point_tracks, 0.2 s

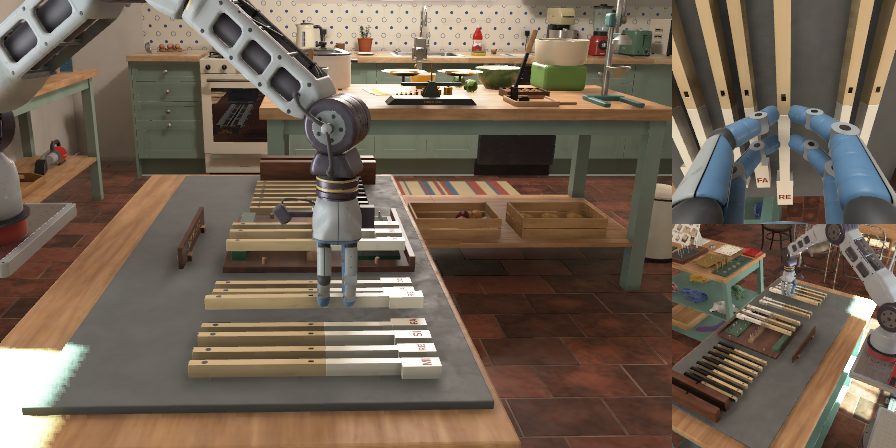R 0 102 1006, -1 95 31, -4 -31 95, 7, tips 18 -11 147, 18 12 146, -18 12 147, -18 -12 146. Base. Camera 1286, 1 -95 -31
0: (336.0, 214.6, 0.969)
1: (335.3, 296.3, 0.993)
2: (334.7, 288.7, 1.019)
3: (0.018, -0.011, 0.147)
4: (0.018, 0.012, 0.146)
5: (-0.018, 0.012, 0.147)
6: (-0.018, -0.012, 0.146)
base: (0.000, 0.000, 0.000)

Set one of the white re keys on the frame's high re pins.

0: (336.2, 209.8, 0.967)
1: (335.3, 290.7, 0.995)
2: (334.8, 285.3, 1.014)
3: (0.018, 0.005, 0.139)
4: (0.018, -0.011, 0.135)
5: (-0.018, -0.012, 0.135)
6: (-0.018, 0.010, 0.135)
